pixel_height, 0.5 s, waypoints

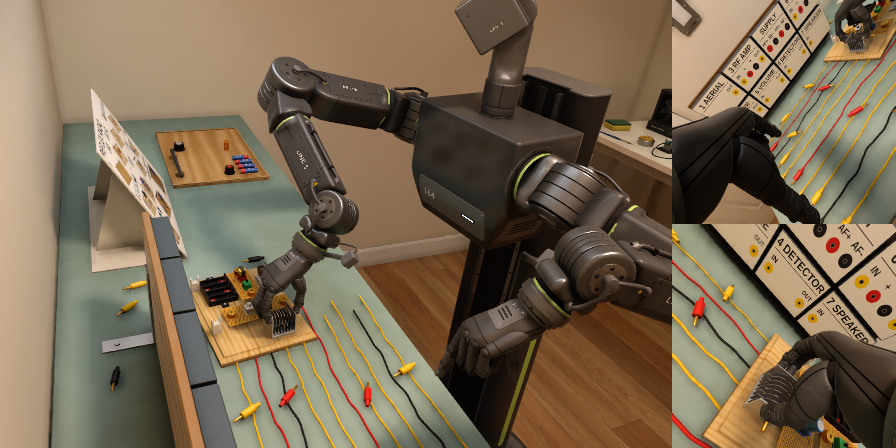R -49 617 783, 0 100 2, -88 1 -48, 40, tips 13 13 104, 19 66 105, 6 66 104, -9 36 47, -18 35 42. L 221 498 537, 0 100 0, 100 0 9, 60, tips 13 11 103, 13 -88 104, 5 -36 62, -9 -33 56, -18 -33 51. Base. Camera 679, 4 48 88, 100 -8 0

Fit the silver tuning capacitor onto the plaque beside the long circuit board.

R281318048500500501486t502530491i499485497m499484495r500499500l501499501 L476370181500500500501t501499500i500499500m500500501r500500500l500500500 B500500500
